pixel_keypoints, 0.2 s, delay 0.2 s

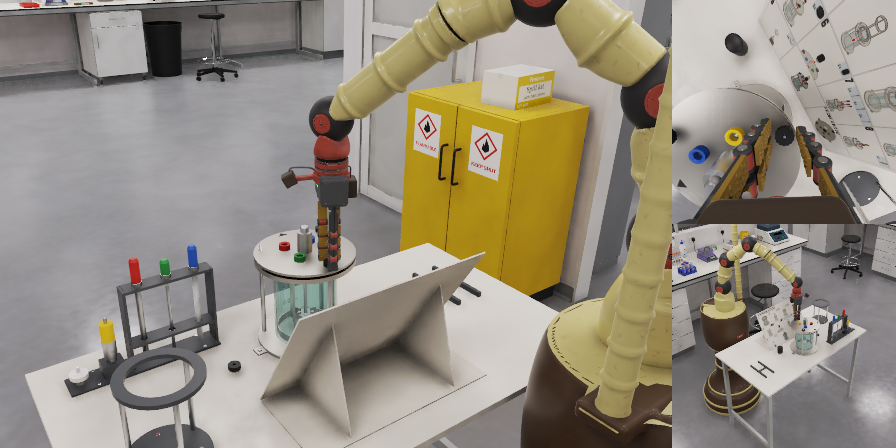R -10 63 1254, -1 91 41, 15 40 -90, 33. Base. Camera 810, 1 -91 -41

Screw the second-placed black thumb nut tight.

R493463500482542490506551511 B500500500
